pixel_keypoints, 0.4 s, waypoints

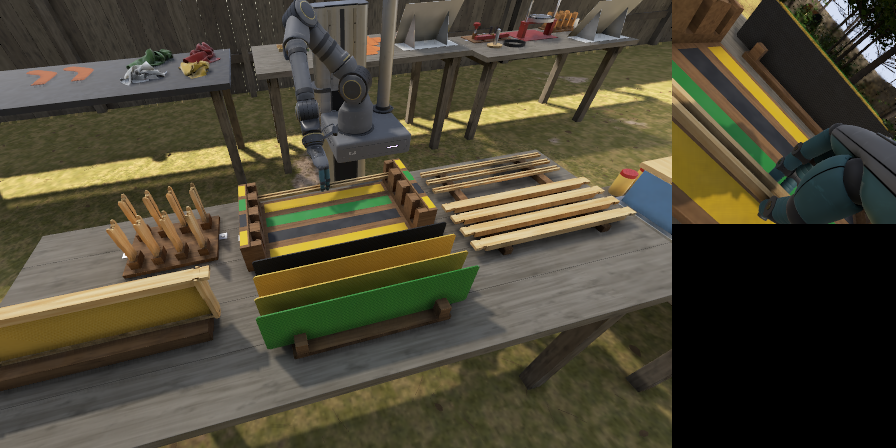R -36 -121 929, 6 81 58, 21 56 -80, 15, tips 12 29 106, 19 56 107, 3 57 108. Base. Camera 613, -3 -72 -69

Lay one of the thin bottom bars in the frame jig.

R484392515487444508488449521t501508498i500497499m500496499 B500500500
